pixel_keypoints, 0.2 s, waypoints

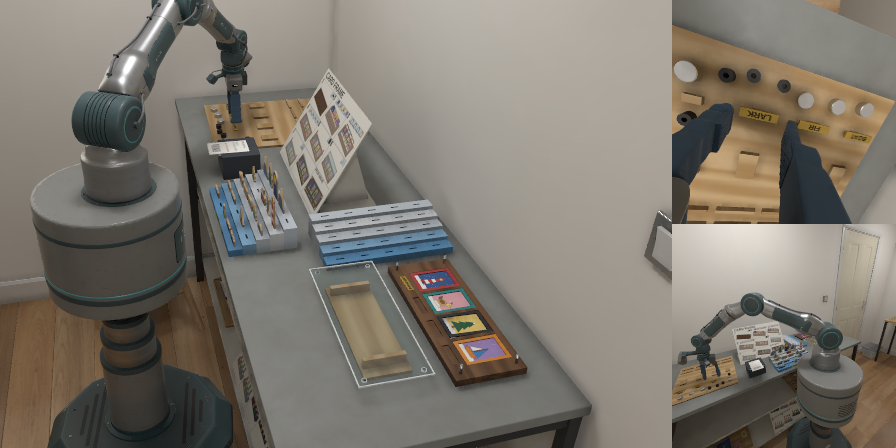R -336 -372 2344, -7 77 64, -23 -63 74, 61. Base. Camera 974, 3 -85 -52

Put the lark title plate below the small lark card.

R397281499 B500499500
